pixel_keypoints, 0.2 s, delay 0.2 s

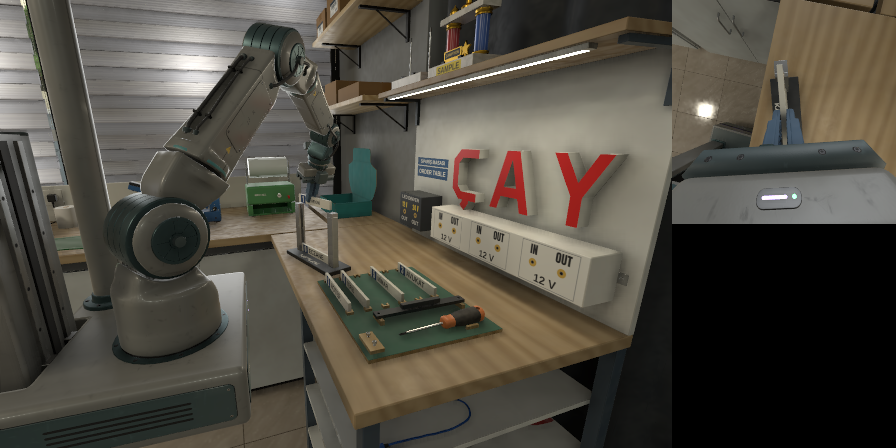R -84 -86 1070, -23 80 56, 82 -16 56, 7. Base. Camera 1285, -2 -97 -25

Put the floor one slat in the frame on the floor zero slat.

R481416502471464505476463499 B500500500
